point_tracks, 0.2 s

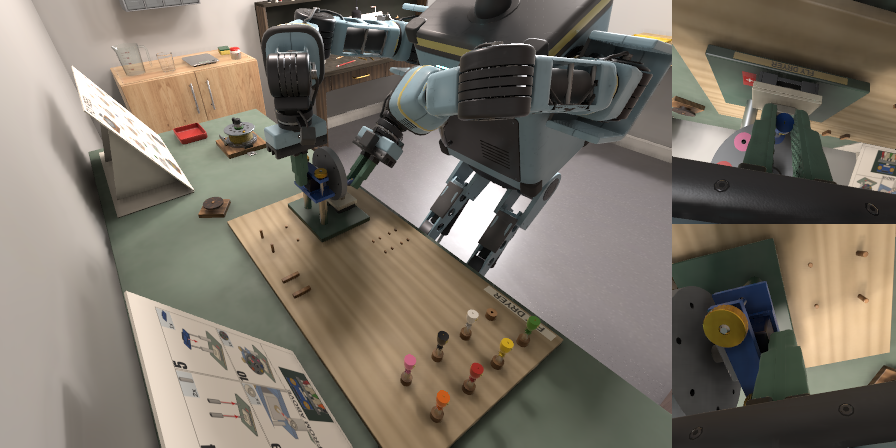R -73 -95 722, 3 77 64, -83 37 -42, 0. L 42 -102 816, -56 81 16, 56 52 -65, 14. Base. Camera 522, -3 -77 -64
0: (294.3, 123.3, 0.646)
1: (304.3, 176.4, 0.726)
2: (296.0, 179.5, 0.718)
10: (382.2, 137.1, 0.797)
11: (356.9, 183.3, 0.805)
12: (348.3, 176.9, 0.827)
base: (0.000, 0.000, 0.000)

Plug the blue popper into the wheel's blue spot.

0: (294.7, 123.2, 0.646)
1: (304.7, 176.3, 0.726)
2: (296.4, 179.3, 0.718)
10: (381.5, 137.3, 0.796)
11: (354.3, 182.2, 0.809)
12: (349.3, 178.5, 0.821)
